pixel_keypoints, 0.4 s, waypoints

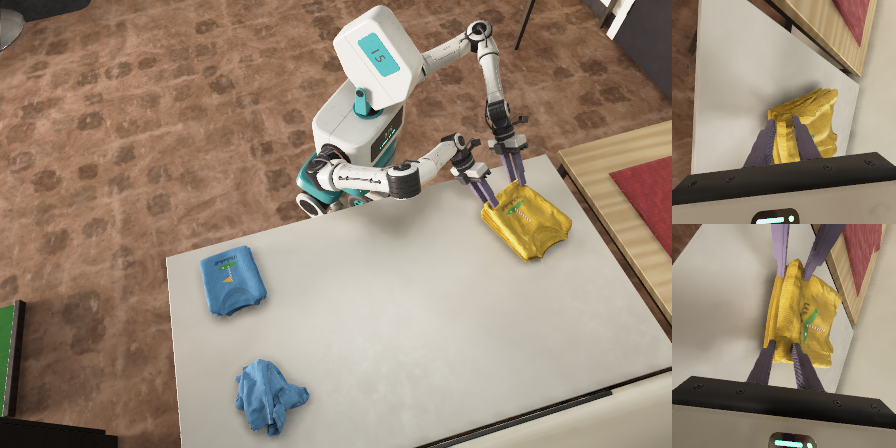R 528 -74 1467, 60 70 38, 39 16 -91, 32. L 636 -150 1501, 38 87 32, 40 16 -90, 32. Base. Camera 1344, -7 -49 -87

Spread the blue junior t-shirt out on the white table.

R629415497639451503652455497 L665375497680423497666421503 B500500500
